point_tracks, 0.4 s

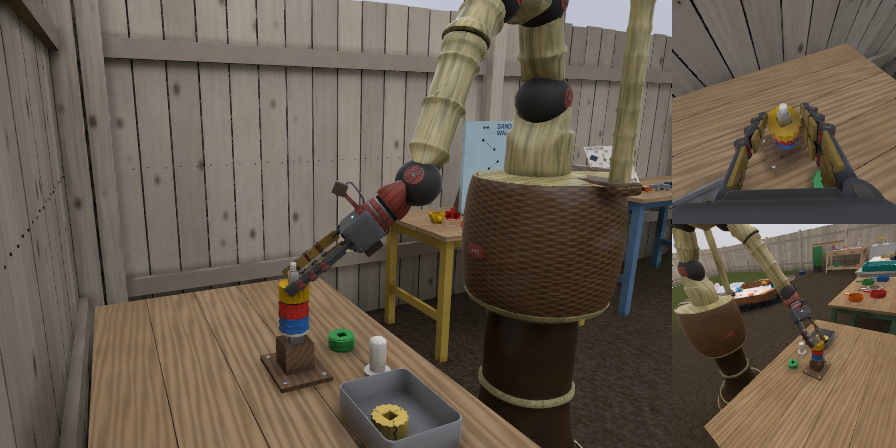R -71 101 867, -77 62 11, -5 -22 97, 53. Camera 474, 0 -97 -22
0: (347.5, 237.6, 0.854)
1: (295.3, 285.8, 0.831)
2: (296.6, 272.2, 0.903)

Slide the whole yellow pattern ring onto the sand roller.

0: (347.7, 239.8, 0.855)
1: (295.8, 286.9, 0.838)
2: (296.9, 275.2, 0.898)
